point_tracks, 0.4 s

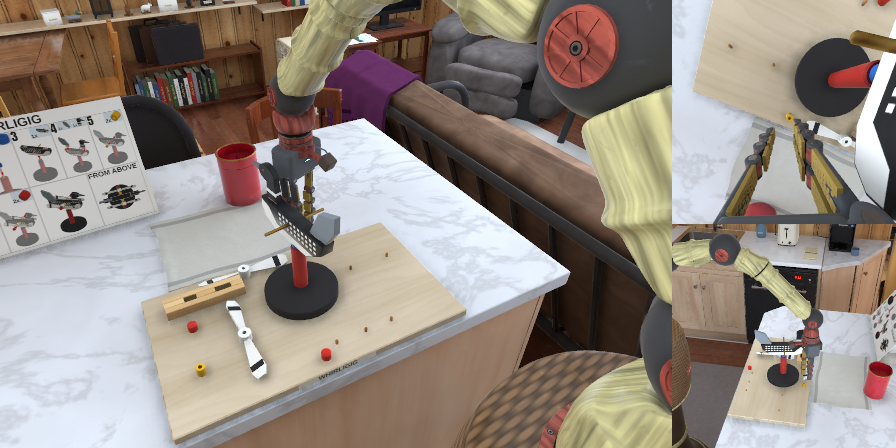R -72 -11 982, 2 80 60, -62 48 -62, 29. Base. Camera 692, -2 -80 -60
0: (297.3, 168.6, 0.910)
1: (308.7, 212.4, 0.997)
2: (293.3, 223.3, 0.967)
base: (0.000, 0.000, 0.000)

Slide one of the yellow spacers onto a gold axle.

0: (298.0, 179.2, 0.923)
1: (308.8, 221.2, 1.011)
2: (293.8, 232.3, 0.981)
